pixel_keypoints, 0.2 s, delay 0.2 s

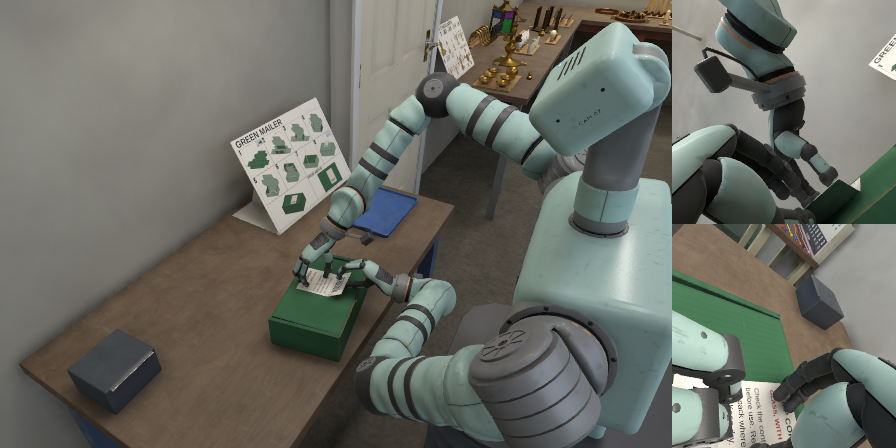R -48 126 1043, -1 82 58, -89 26 -38, 38, tips 13 13 104, 18 64 105, 4 64 105. L 21 123 1015, -81 27 52, 51 76 40, 19, tips 12 -21 105, 17 -52 105, 4 -52 105. Base. Camera 804, 0 -81 -58

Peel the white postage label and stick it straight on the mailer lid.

R478518502492571503466586501t500498501i499507500m500507502 L564567458519592459513577462t500494499m500500500 B500500500
